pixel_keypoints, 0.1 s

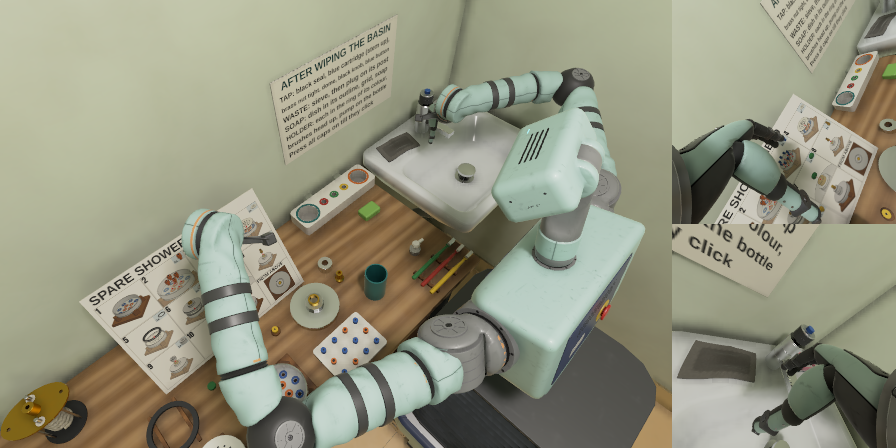R 275 -275 1175, -3 56 83, 7 -83 56, 68, tips 13 -1 105, 17 80 107, 4 80 105. L -201 50 790, 4 60 80, 40 72 -56, 81, tips 13 10 103, 18 -89 104, 3 -90 105. Base. Camera 968, -4 -60 -80

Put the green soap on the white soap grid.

R592327486585390490579363483t500514501i500496501m500496500 L381479500404566500392508500 B500500500
